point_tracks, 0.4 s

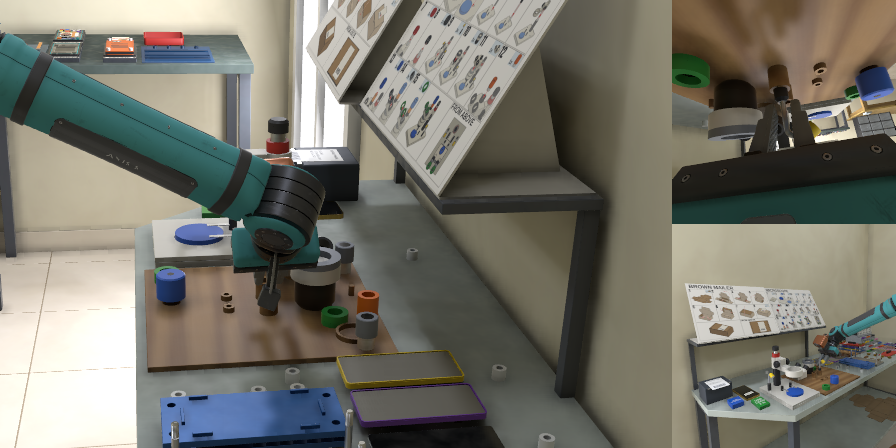R -94 72 1408, -14 41 90, -98 6 -18, 17. Camera 637, 4 -94 -35
0: (275.6, 240.3, 1.300)
1: (281.1, 273.2, 1.412)
2: (254.6, 275.0, 1.405)

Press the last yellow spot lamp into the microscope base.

0: (275.3, 241.2, 1.303)
1: (274.9, 274.3, 1.413)
2: (260.4, 275.3, 1.409)
